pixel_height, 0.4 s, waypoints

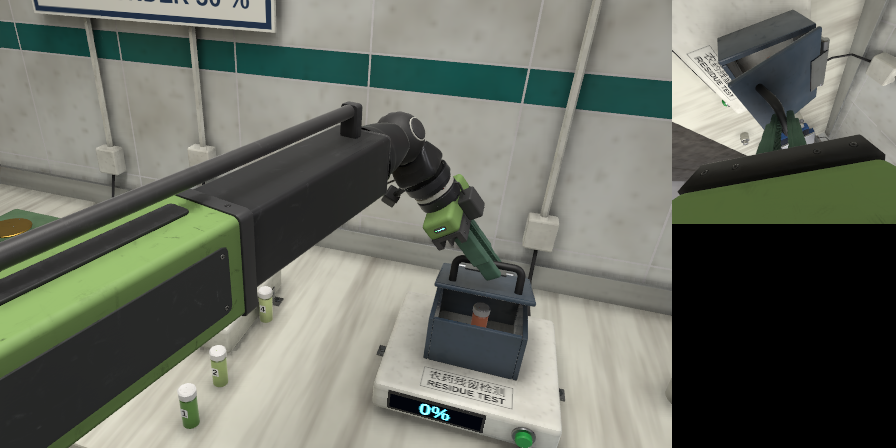R 253 423 670, 63 78 -3, 31 -22 93, 12. Camera 651, 1 47 88, 100 -3 0

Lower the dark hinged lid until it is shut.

R487285201506495521497
